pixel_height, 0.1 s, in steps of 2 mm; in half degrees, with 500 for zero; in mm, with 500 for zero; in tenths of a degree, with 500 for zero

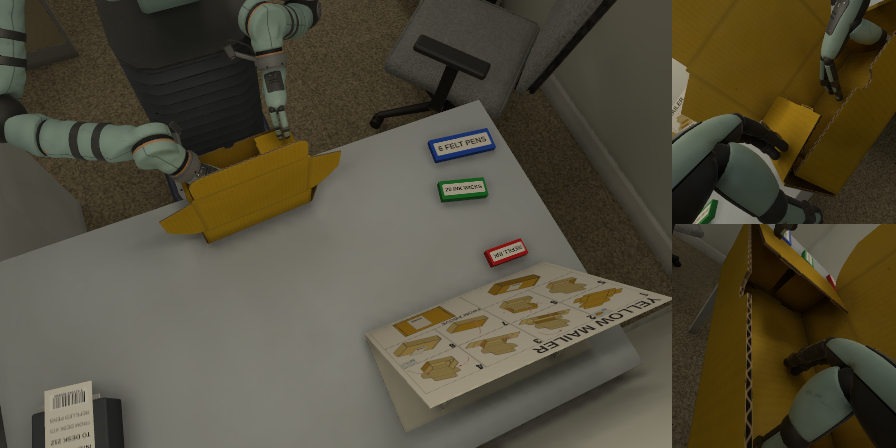R -184 947 449, 2 100 -1, 98 -2 -18, 81, tips 13 -7 103, 18 89 104, 4 89 105. L -70 877 587, 9 98 -16, -25 18 95, 61, tips 13 -3 105, 17 -76 105, 3 -76 105. Base. Camera 1760, 6 93 38, 100 -6 0

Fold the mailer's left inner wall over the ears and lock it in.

R222194401502500504488t503501500i500500500m502484502 L278125439504514496478t500488500i500512500m500512500
